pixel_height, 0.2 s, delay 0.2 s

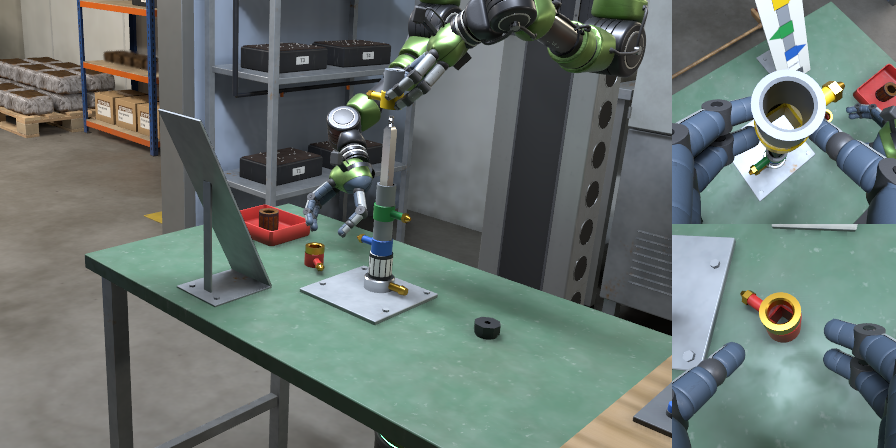R 9 494 1451, -38 72 -58, -84 0 54, 55, tips 0 -36 145, 12 36 146, -12 35 147. L 111 203 1297, -69 72 -5, -7 0 100, 31, tips 0 24 145, 12 -24 146, -12 -24 146. Base. Camera 563, 2 32 95, 100 -5 0

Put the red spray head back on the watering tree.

R318245034500500500497t500503500i500496500m500497500 L394105340500494500485t500488497i500510497m500509497 B500500500
